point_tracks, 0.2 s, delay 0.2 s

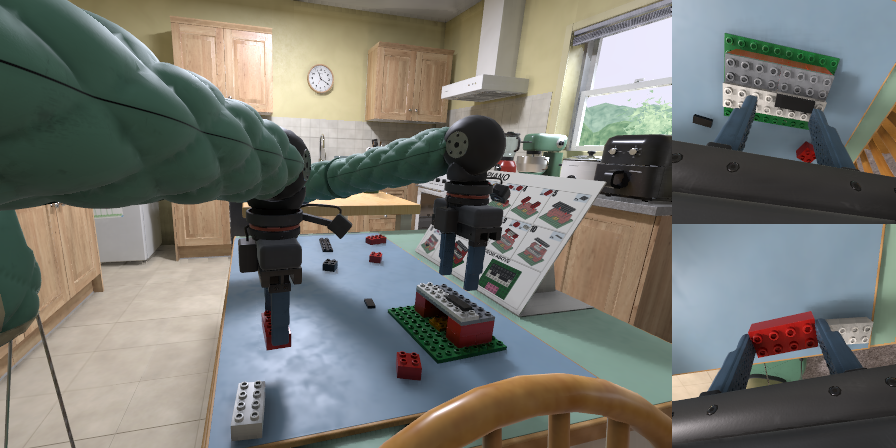R -81 130 440, -3 97 23, 31 23 -92, 63. L 202 84 540, -3 97 23, 29 22 -93, 55. Camera 309, 3 -97 -22
0: (274.0, 233.3, 0.413)
1: (271.2, 305.1, 0.479)
2: (279.8, 335.8, 0.402)
10: (465.3, 202.2, 0.513)
11: (472.2, 282.8, 0.505)
12: (443.3, 266.0, 0.575)

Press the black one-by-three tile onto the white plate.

0: (274.8, 233.6, 0.414)
1: (272.2, 306.8, 0.475)
2: (279.8, 333.7, 0.408)
10: (421.3, 201.1, 0.586)
11: (423.8, 270.7, 0.582)
12: (407.7, 258.2, 0.645)
